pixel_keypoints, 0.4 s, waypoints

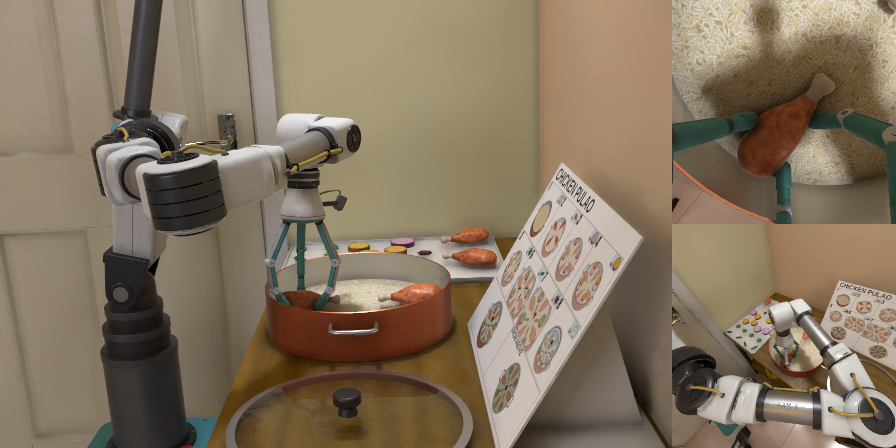R -60 136 1451, -1 99 16, 9 16 -98, 52, tips 0 -34 199, 27 16 199, -28 16 199. Base. Camera 549, -7 -97 -25

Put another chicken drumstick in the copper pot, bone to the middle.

R466511500465603502467619498t500497500i502501500m497502501 B500500500
